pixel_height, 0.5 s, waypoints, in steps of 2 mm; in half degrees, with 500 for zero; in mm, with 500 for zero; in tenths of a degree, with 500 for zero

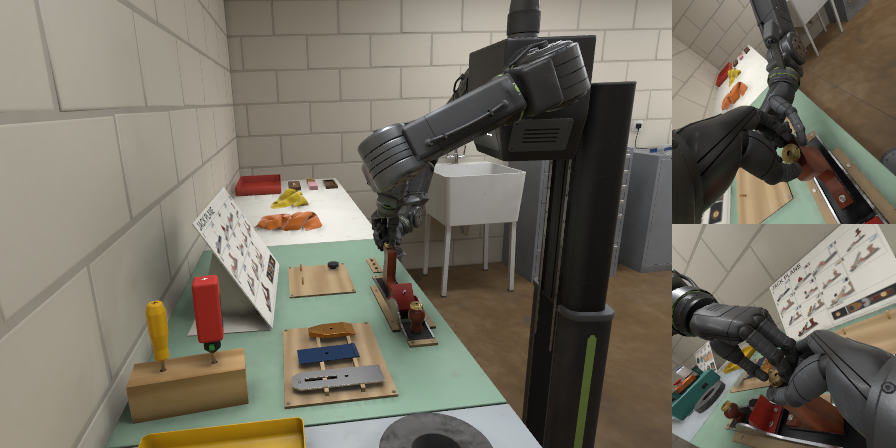R 132 375 1143, 8 21 -97, -100 -1 -9, 18, tips 12 17 105, 13 61 106, 5 36 64, -8 34 55, -18 33 49. L 132 368 1135, 0 100 -1, 9 -1 -100, 31, tips 13 -17 104, 20 -61 105, 5 -60 105, -8 -34 55, -18 -33 50. Base. Camera 1357, -1 27 96, 100 3 0

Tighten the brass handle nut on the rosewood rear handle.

R387243489501465499501t500499500i500499500m499503503r500500500l500500500 L389240494500466500501t501500500i500500500m501496502r500500500l500500500 B500500500
